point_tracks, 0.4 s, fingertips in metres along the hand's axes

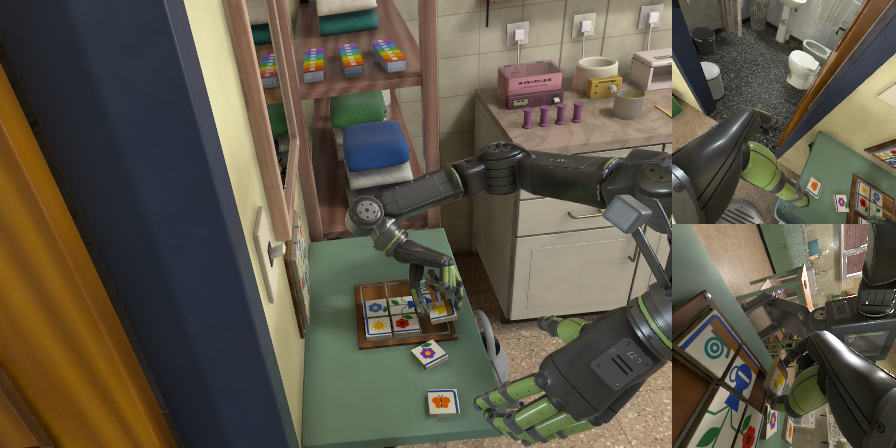R 197 153 1000, 21 98 -6, 97 -22 -13, 28, tips 15 17 124, 15 74 125, 7 44 63, -10 42 56, -22 42 51. L 193 148 567, -29 23 93, 66 -66 37, 96, tips 15 12 123, 21 -106 124, 4 -106 125, -13 -107 122, -28 -104 102. Base. Camera 738, -12 -83 -54
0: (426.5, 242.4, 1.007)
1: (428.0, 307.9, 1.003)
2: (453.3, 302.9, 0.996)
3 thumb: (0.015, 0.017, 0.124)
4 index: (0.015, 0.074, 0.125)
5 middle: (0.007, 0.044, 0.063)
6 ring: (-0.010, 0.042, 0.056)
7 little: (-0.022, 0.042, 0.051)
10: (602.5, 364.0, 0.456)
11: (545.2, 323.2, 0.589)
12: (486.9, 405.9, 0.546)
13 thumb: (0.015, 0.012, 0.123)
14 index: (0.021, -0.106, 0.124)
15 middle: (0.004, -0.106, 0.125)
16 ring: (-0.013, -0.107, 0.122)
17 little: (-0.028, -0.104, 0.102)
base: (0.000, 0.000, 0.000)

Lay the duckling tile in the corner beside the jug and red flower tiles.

0: (426.5, 245.3, 1.011)
1: (432.6, 309.7, 1.006)
2: (450.0, 306.1, 1.002)
3 thumb: (0.014, 0.028, 0.122)
4 index: (0.016, 0.064, 0.124)
5 middle: (0.007, 0.045, 0.063)
6 ring: (-0.010, 0.043, 0.055)
10: (602.3, 364.0, 0.456)
11: (545.1, 323.2, 0.589)
12: (486.7, 405.8, 0.546)
